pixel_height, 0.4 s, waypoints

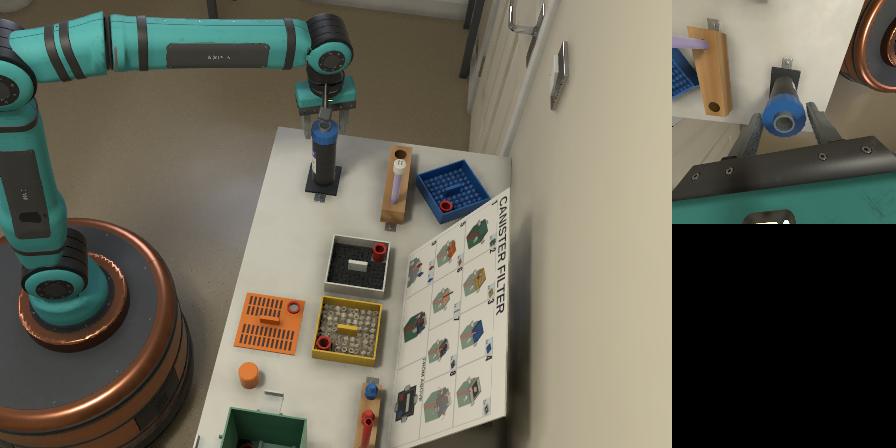R 9 1128 1017, 0 100 0, -98 0 -22, 61. Camera 1294, 2 82 57, 100 -3 0

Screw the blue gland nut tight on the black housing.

R324129166500396500500
